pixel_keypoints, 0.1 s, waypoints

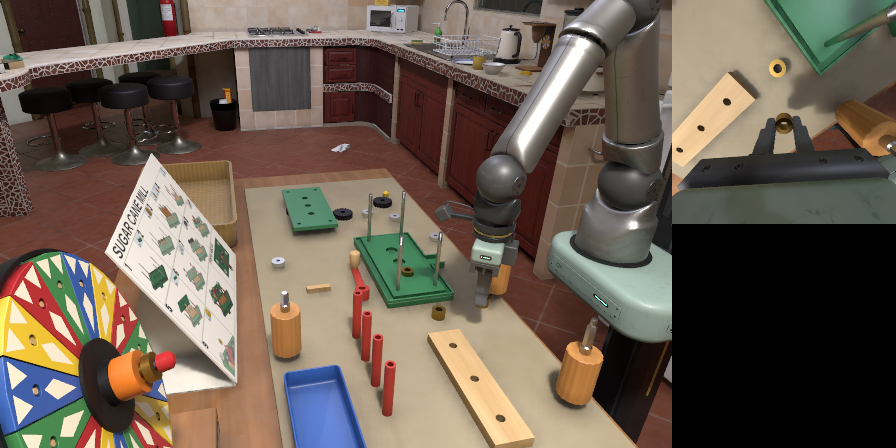R 265 127 891, 0 90 44, 40 -40 82, 24. Base. Camera 592, 1 -90 -45

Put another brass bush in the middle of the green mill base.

R656466474645563486647555465
